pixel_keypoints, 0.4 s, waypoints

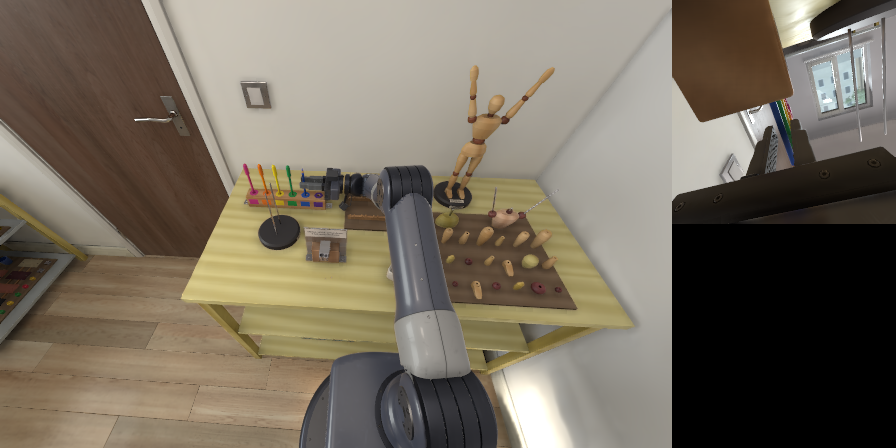R -107 -139 841, -100 -5 3, -6 77 -64, 19. Base. Head 4 50. Camera 662, 0 -64 -77

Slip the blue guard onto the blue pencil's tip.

R505438498 B500500500 E500499
